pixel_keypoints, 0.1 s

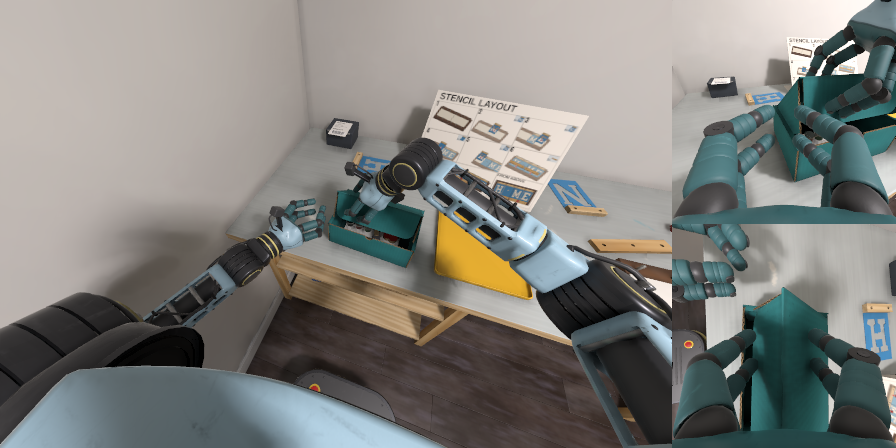R 60 -55 581, -34 21 92, 36 -87 33, 54, tips 19 -37 131, 19 33 132, -19 38 131, -19 -38 131. L -51 -33 580, 66 -54 53, 75 51 -42, 19, tips 18 18 131, 19 -17 131, -19 -18 131, -19 18 131. Base. Camera 568, 0 -63 -78

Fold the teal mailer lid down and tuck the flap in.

R542463510516493525524460506t500499500i500500500m500496500r500505500 L443519500486486498473473503t500500500i500500500m500500500r500500500 B500500500
